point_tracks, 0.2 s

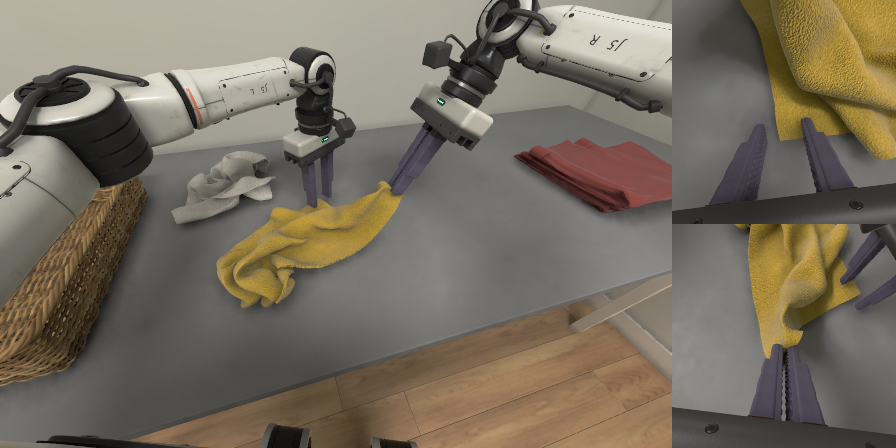R 117 -73 460, -41 70 58, -23 -70 68, 5. L -39 -66 576, 0 70 72, -65 55 -53, 40. Base. Head 6 46. Camera 1170, 0 -70 -72
0: (437.5, 125.8, 0.390)
1: (398.9, 188.8, 0.451)
2: (393.7, 181.1, 0.468)
10: (315.8, 149.4, 0.490)
11: (309.9, 201.7, 0.560)
12: (327.0, 189.6, 0.591)
base: (0.000, 0.000, 0.000)
head: (0.099, 0.799)

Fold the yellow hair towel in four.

0: (437.5, 125.8, 0.390)
1: (399.1, 189.0, 0.451)
2: (393.5, 180.9, 0.469)
10: (315.8, 151.9, 0.494)
11: (310.0, 203.5, 0.564)
12: (327.0, 191.4, 0.595)
